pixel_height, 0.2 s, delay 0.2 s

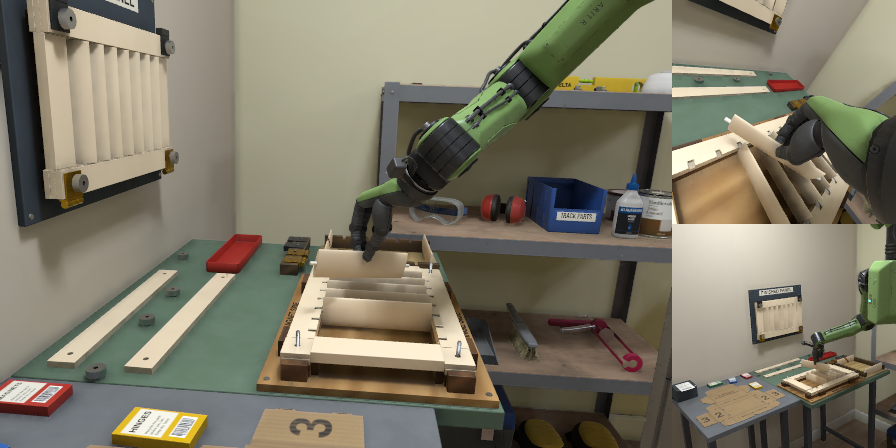R 57 235 800, -18 98 2, -51 -11 85, 0, tips 15 40 124, 23 55 125, 7 55 125, -10 43 56. Base. Camera 364, 1 23 97, 100 -4 0

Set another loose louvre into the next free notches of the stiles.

R368259125497534495499t500518493i499491497m499490495r500500500
